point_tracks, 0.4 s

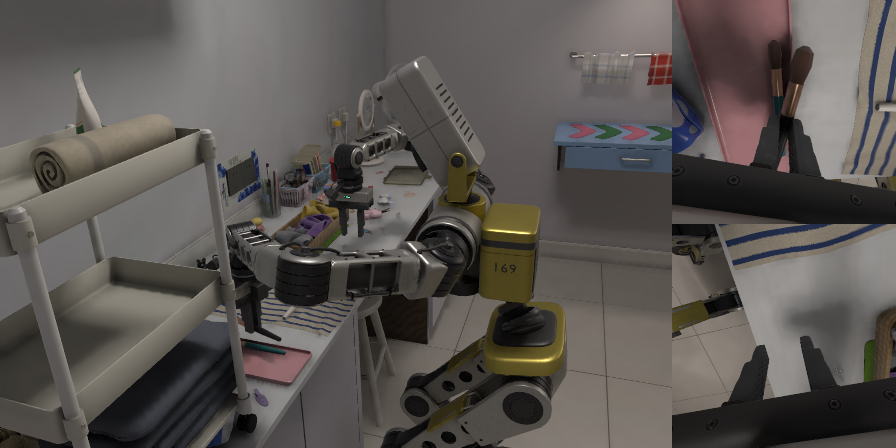R 45 20 1577, 6 93 37, -93 -9 36, 36. L -181 220 1274, 5 92 38, 62 -33 71, 12. Base. Camera 1492, -6 -93 -37
0: (349.4, 188.2, 1.532)
1: (361.4, 231.2, 1.567)
2: (341.9, 229.4, 1.587)
10: (245.9, 275.0, 1.229)
11: (257.3, 320.6, 1.286)
12: (246.7, 327.2, 1.263)
base: (0.000, 0.000, 0.000)

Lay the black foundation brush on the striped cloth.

0: (349.4, 188.2, 1.532)
1: (361.4, 231.2, 1.567)
2: (341.9, 229.3, 1.587)
10: (258.0, 264.9, 1.260)
11: (267.5, 311.6, 1.310)
12: (259.6, 314.6, 1.300)
